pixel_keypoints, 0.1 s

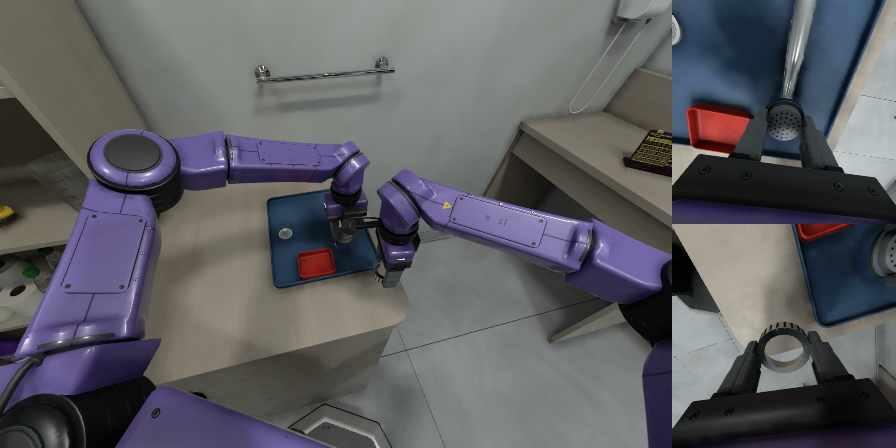R 111 100 559, 0 68 74, -9 -73 67, 59. L 23 21 665, 0 68 73, 97 -17 16, 41. Base. Head 16 48. Camera 565, 0 -67 -74

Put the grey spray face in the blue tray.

R558513499552586505545546494 L500447474510498477489504478 E499500
